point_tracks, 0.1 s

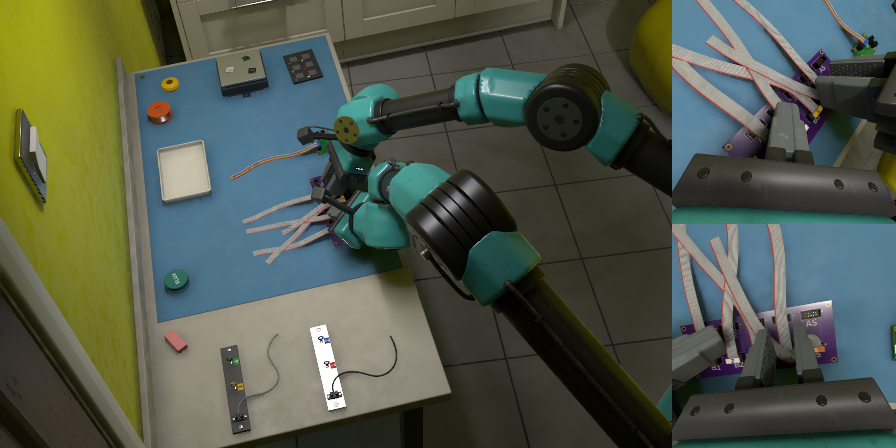R -5 -80 1622, -40 67 62, -28 -73 62, 22. L 5 -15 1579, -46 -10 88, 57 -79 22, 0. Camera 1247, -8 -62 -78
0: (358.2, 137.1, 1.547)
1: (335.5, 189.8, 1.609)
2: (329.6, 174.8, 1.635)
10: (368.8, 220.9, 1.473)
11: (340.5, 210.9, 1.581)
12: (334.5, 219.2, 1.577)

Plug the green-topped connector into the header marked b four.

0: (358.1, 136.4, 1.546)
1: (336.1, 190.8, 1.604)
2: (328.8, 172.6, 1.636)
10: (369.0, 221.8, 1.476)
11: (341.1, 211.9, 1.585)
12: (334.9, 220.3, 1.580)
